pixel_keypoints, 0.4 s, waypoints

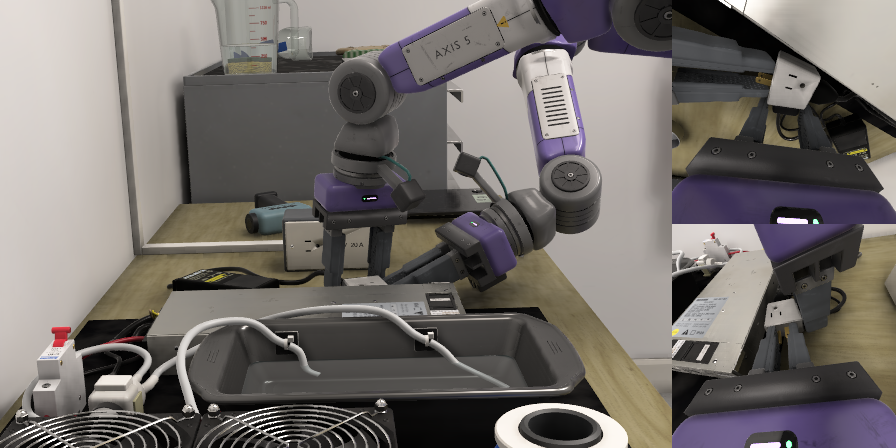R 71 72 998, -87 47 -10, -23 -22 95, 16. L 21 63 1026, -6 93 36, -94 7 -34, 43. Camera 1085, -3 -97 -24

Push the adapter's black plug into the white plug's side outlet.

R654520501570608492556587508 L529326471495486472546480473
